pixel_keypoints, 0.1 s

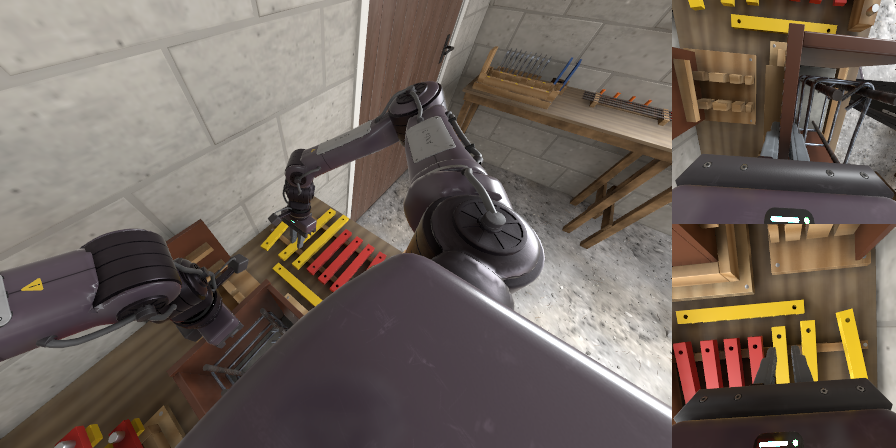R -132 60 753, -16 74 65, -77 -51 38, 21. L -221 211 468, 0 59 80, 77 51 -38, 12. Base. Camera 756, 0 -60 -80

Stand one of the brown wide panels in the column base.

R462484500 L368625510398655511393645502 B500500500
